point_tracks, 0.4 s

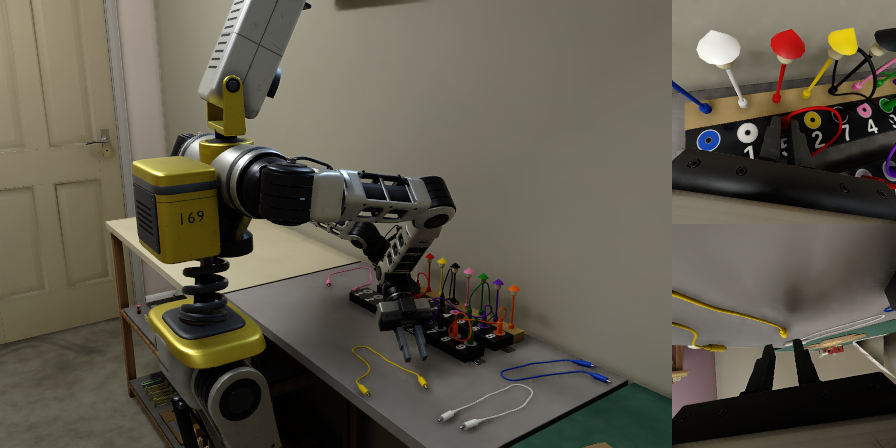R 165 271 1263, 18 77 -62, 98 -6 20, 25. L 209 166 1618, 67 67 32, 20 26 -94, 10. Base. Camera 643, -1 -96 -27
0: (400.3, 304.4, 1.337)
1: (404.1, 354.6, 1.258)
2: (424.5, 352.3, 1.267)
10: (384.3, 256.0, 1.579)
11: (415.0, 287.3, 1.604)
12: (411.4, 283.3, 1.632)
base: (0.000, 0.000, 0.000)

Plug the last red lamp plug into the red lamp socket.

10: (383.4, 261.3, 1.583)
11: (412.6, 292.5, 1.614)
12: (410.2, 289.7, 1.632)
